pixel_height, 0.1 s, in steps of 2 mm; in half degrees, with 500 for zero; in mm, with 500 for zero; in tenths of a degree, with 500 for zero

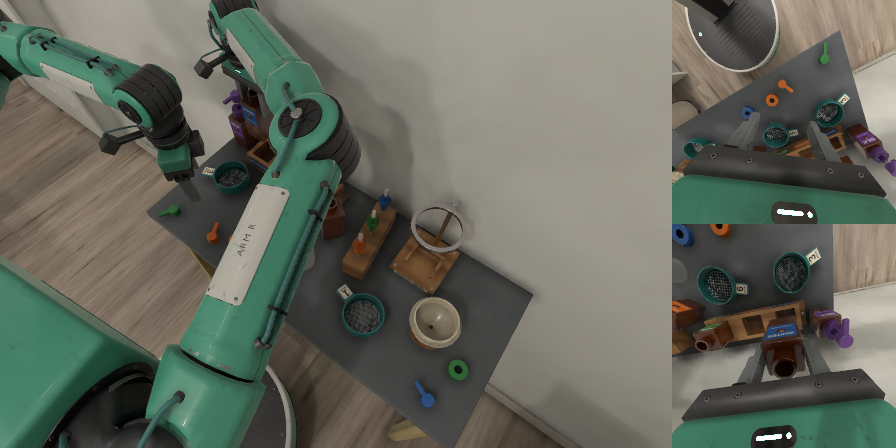R -184 625 680, 0 100 0, -79 0 61, 52. L -282 613 459, 0 100 0, -24 0 97, 70. Base. Camera 1617, 0 86 51, 100 0 0

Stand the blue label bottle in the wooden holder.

R257116476500500500497 L192179502500500500500 B500500500
